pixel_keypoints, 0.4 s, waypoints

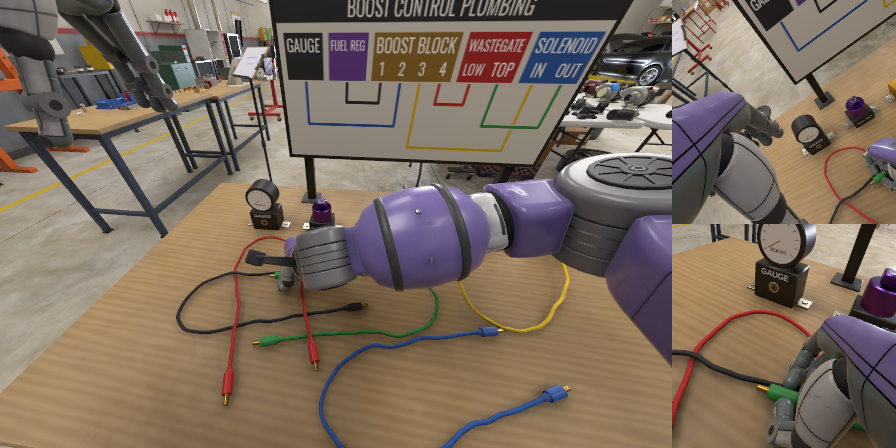R -111 112 468, -41 72 56, -5 -63 78, 3, tips 18 33 105, 19 60 106, 6 43 73, -10 40 65. L -202 -105 211, 0 78 63, -10 63 -77, 96, tips 15 12 123, 21 -106 124, 4 -106 125, -13 -107 122. Base. Camera 1230, 0 -78 -63

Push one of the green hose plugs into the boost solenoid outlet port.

R465522504445589498447572508t500497502i498506503m500500501r500501503 L167086503 B500500500
